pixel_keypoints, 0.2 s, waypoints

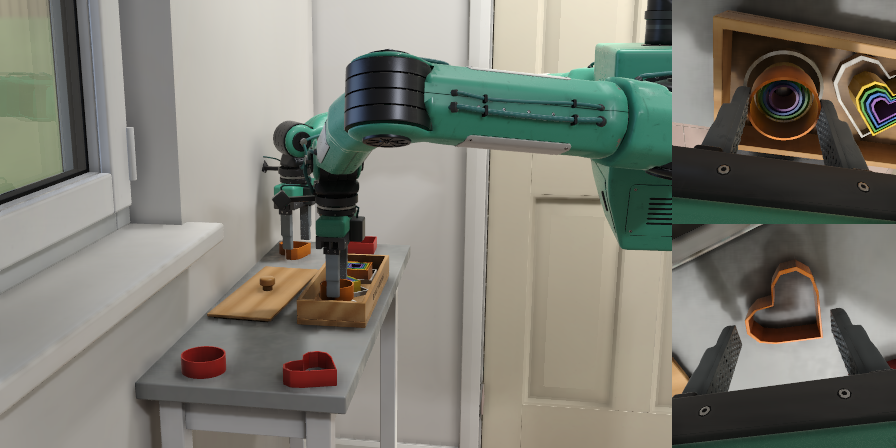R -81 31 1821, 1 97 23, 40 -22 89, 74. L 2 99 1444, 1 97 23, 20 -23 95, 54. Base. Camera 484, -1 -97 -23

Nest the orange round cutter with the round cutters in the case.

R459439501450531500470516501 L499487501504584498497602503 B500500500
